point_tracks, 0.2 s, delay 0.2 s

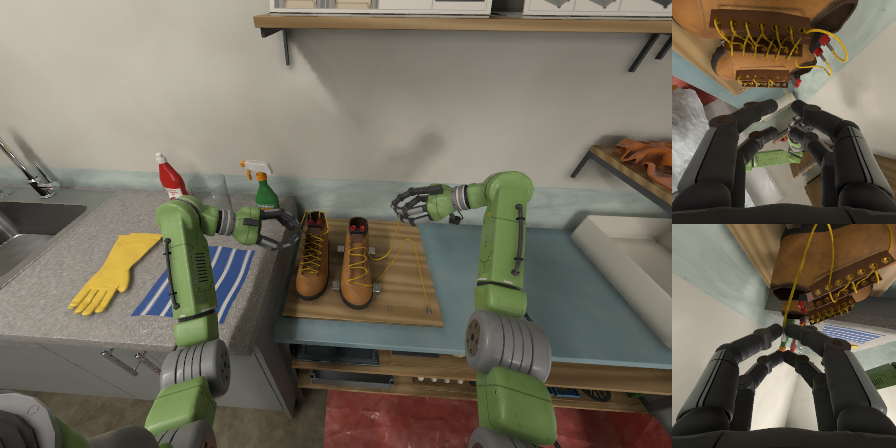R 177 -43 708, -72 11 69, -34 81 -47, 0, tips 18 -8 146, 18 8 146, -18 4 148, -18 -7 148. L -116 21 673, 84 15 52, 2 -97 24, 14, tips 18 15 147, 18 -15 146, -18 -15 146, -18 15 146. Base. Camera 730, 1 -74 -67
0: (441.8, 200.2, 0.626)
1: (399.3, 204.6, 0.713)
2: (397.7, 210.4, 0.704)
3: (0.018, -0.008, 0.146)
4: (0.018, 0.008, 0.146)
5: (-0.018, 0.004, 0.148)
6: (-0.018, -0.007, 0.148)
10: (244.8, 224.6, 0.611)
11: (291.6, 224.7, 0.677)
12: (290.8, 237.3, 0.669)
13: (0.018, 0.015, 0.147)
14: (0.018, -0.015, 0.146)
15: (-0.018, -0.015, 0.146)
16: (-0.018, 0.015, 0.146)
base: (0.000, 0.000, 0.000)

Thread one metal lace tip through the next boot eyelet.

0: (417.4, 216.5, 0.636)
1: (383.4, 221.3, 0.736)
2: (382.5, 227.8, 0.729)
3: (0.018, 0.000, 0.142)
4: (0.018, -0.005, 0.140)
5: (-0.018, -0.013, 0.139)
6: (-0.018, 0.010, 0.140)
10: (244.8, 224.6, 0.611)
11: (291.6, 224.7, 0.677)
12: (290.9, 237.4, 0.669)
16: (-0.018, 0.014, 0.146)
